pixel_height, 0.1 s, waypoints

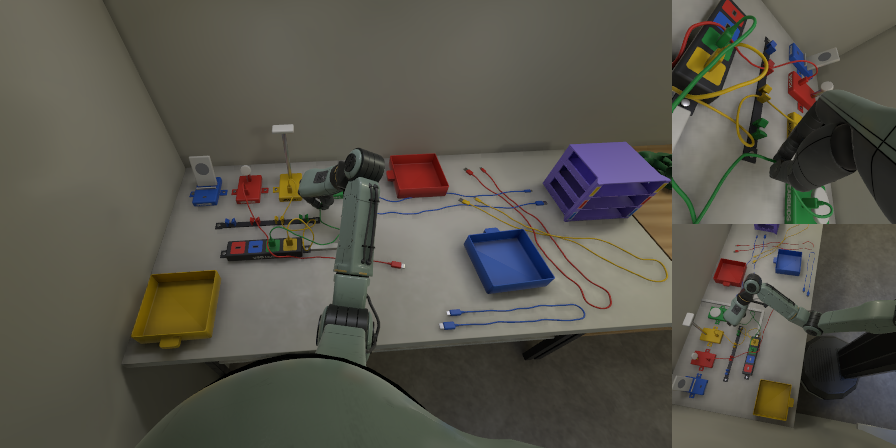R -47 674 607, 7 95 31, -95 -3 30, 0, tips 20 46 149, 22 62 150, 8 53 82, -13 49 73. Base. Head -17 51. Camera 720, 0 78 62, 100 0 0

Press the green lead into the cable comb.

R312198060487484502500t500512497i501492497m500500499r500502497 B500500500 E501500
